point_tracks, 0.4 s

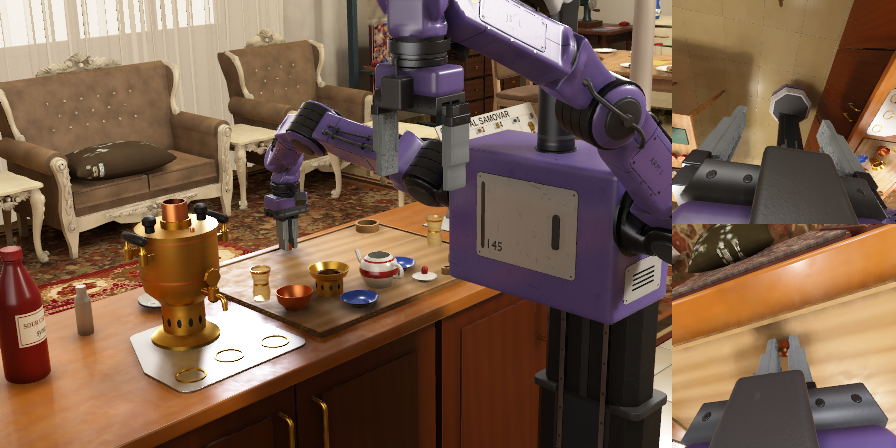R -114 46 2320, 3 96 29, 80 -20 56, 15. L 97 -61 1120, 3 96 29, -68 -19 71, 94. Base. Camera 1684, -3 -96 -29
0: (284.7, 193.9, 2.284)
1: (281.1, 243.9, 2.310)
2: (293.2, 240.8, 2.329)
10: (417.8, 65.8, 1.085)
11: (383.7, 162.8, 1.160)
12: (456.6, 178.0, 1.079)
base: (0.000, 0.000, 0.000)

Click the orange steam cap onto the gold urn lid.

0: (280.1, 161.2, 2.225)
1: (279.1, 212.2, 2.255)
2: (286.2, 210.5, 2.267)
10: (418.2, 66.0, 1.084)
11: (384.0, 163.0, 1.160)
12: (457.0, 178.4, 1.079)
